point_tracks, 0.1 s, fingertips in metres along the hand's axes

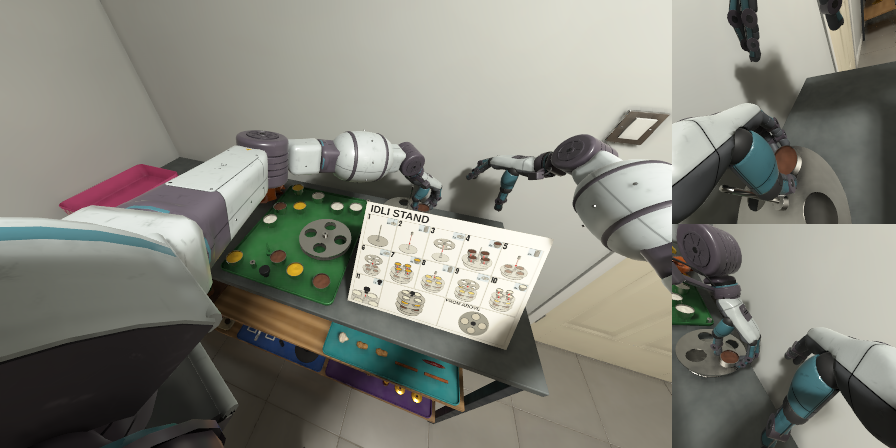R 501 -114 752, -6 57 82, -27 -80 54, 119, tips 21 -14 152, 30 130 154, 6 130 154. L 343 -69 891, 0 72 69, -90 30 -32, 46, tips 21 -25 153, 33 -92 154, 9 -91 154. Base. Head 42 43. Camera 628, 0 -73 -69
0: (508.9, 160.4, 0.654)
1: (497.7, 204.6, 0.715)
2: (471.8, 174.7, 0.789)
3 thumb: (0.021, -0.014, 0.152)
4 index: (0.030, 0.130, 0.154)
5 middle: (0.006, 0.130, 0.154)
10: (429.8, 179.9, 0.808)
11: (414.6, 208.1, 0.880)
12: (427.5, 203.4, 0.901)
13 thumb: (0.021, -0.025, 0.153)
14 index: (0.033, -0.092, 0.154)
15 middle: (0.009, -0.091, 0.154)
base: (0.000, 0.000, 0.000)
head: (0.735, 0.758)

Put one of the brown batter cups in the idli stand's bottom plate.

0: (508.8, 160.5, 0.653)
1: (497.6, 204.7, 0.715)
2: (471.7, 174.8, 0.789)
5 middle: (0.006, 0.130, 0.155)
10: (429.6, 182.7, 0.815)
11: (415.5, 209.8, 0.890)
12: (425.4, 206.3, 0.906)
13 thumb: (0.023, -0.041, 0.150)
14 index: (0.032, -0.083, 0.152)
15 middle: (0.008, -0.083, 0.152)
head: (0.735, 0.757)
